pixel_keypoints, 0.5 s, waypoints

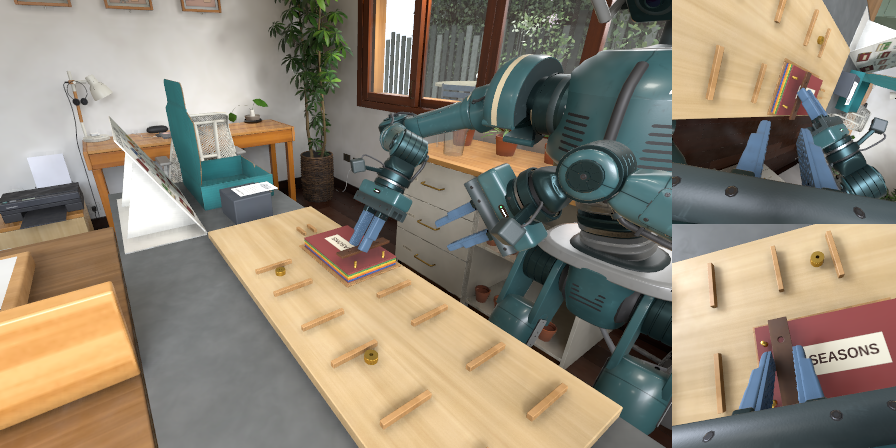R 49 38 724, -45 89 8, -55 -35 76, 21. L 178 13 558, -50 34 79, -44 -89 11, 30. Base. Camera 423, -1 -90 -43

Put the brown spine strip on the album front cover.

R556453476531537487525532466 L683467501
